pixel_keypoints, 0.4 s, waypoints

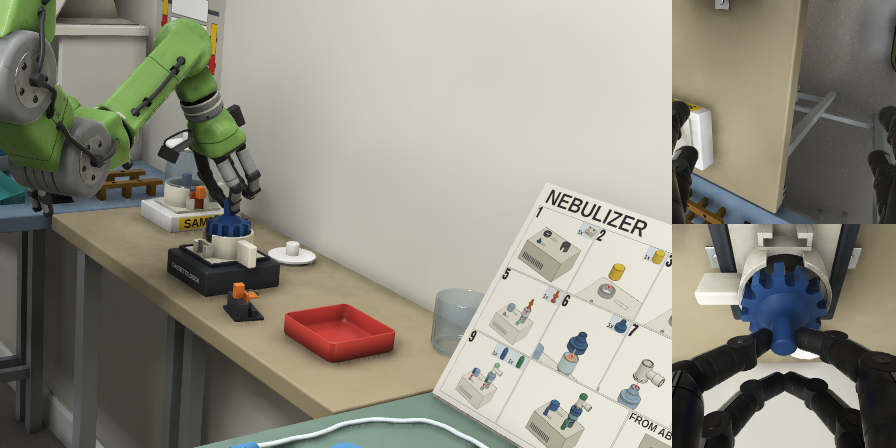R -150 -42 1718, 28 81 52, -60 -27 75, 11, tips 18 -13 146, 18 14 146, -18 5 146, -18 -5 146. L -399 -65 1759, 27 83 48, -72 51 -47, 126, tips 18 74 147, 18 -74 147, -18 -74 147, -18 74 147. Base. Camera 579, 9 -96 -28

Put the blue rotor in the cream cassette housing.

R375369502404470504398465499t500522489i500469483m500471480r500528482 L217337500i500500500m500500500 B500500500
